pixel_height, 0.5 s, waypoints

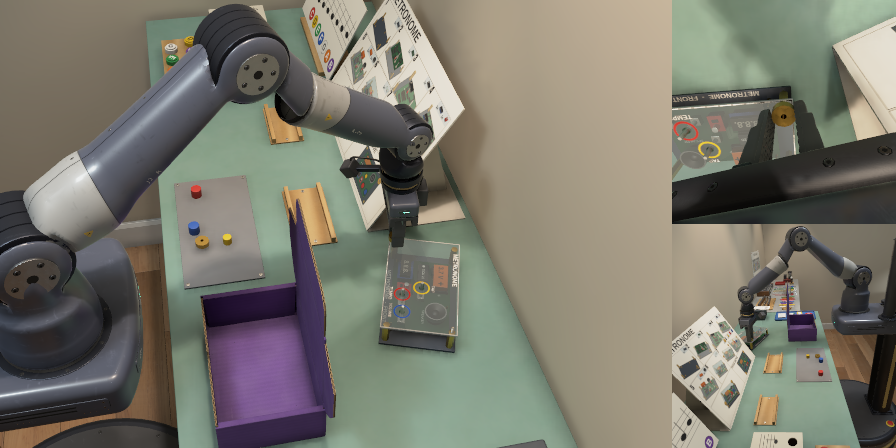R 130 986 943, 3 100 0, -9 0 100, 24. Base. Camera 1054, 2 71 70, 100 -3 0

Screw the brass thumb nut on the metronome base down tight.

R395232069502619501492 B500500500
